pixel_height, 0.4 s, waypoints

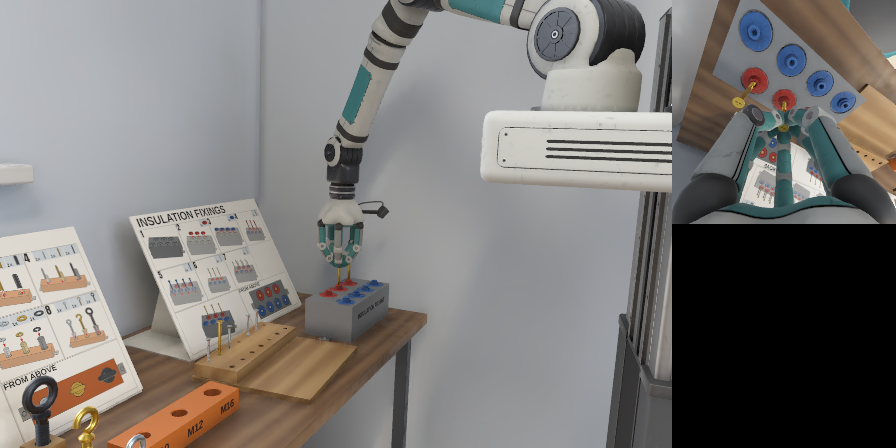R 18 288 1277, 0 100 1, -69 0 -73, 0, tips 0 -8 144, 7 -2 143, 4 6 144, -5 6 144, -8 -2 144. Base. Camera 432, 0 15 99, 100 -3 0

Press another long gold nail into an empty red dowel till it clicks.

R339262141500500500503t500498500i501500500m501502500r498501500l499500500 B500500500
